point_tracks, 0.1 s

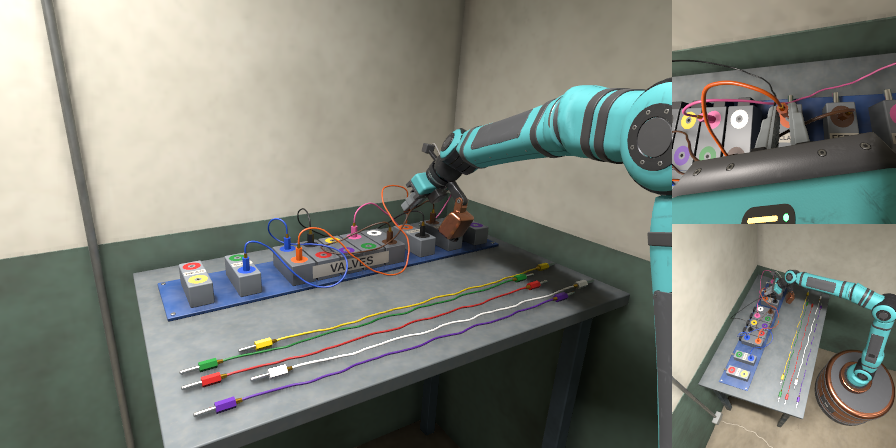R 193 -50 1172, -43 51 75, 80 -18 57, 14. Base. Camera 452, 0 -95 -32
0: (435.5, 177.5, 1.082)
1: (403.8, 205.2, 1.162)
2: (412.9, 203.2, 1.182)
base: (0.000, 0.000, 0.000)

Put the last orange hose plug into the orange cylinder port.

0: (435.3, 184.1, 1.087)
1: (405.8, 210.8, 1.172)
2: (411.1, 209.6, 1.183)
